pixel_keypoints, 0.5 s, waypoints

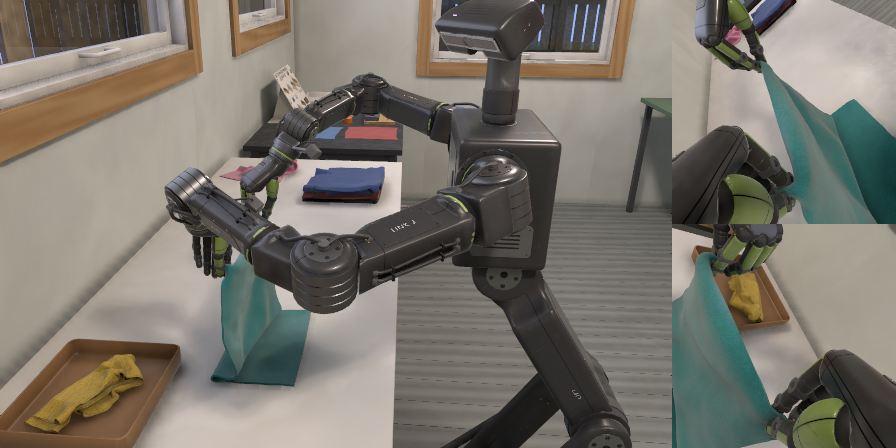R -167 -13 1341, -3 91 42, -88 18 -45, 0, tips 18 42 125, 22 55 127, 3 46 125, -13 47 122, -28 49 109. L -219 90 1147, -2 93 38, -6 37 -93, 0, tips 13 -48 122, 22 -51 126, 3 -45 125, -13 -47 122, -28 -49 109. Base. Camera 1534, 0 -93 -38

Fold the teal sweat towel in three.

R441432501445506502437509501t502535480i497475489m503491495r500501500l500501500 L401502500401592498404583503t506470482i497522489m503508495l500500500 B500500500
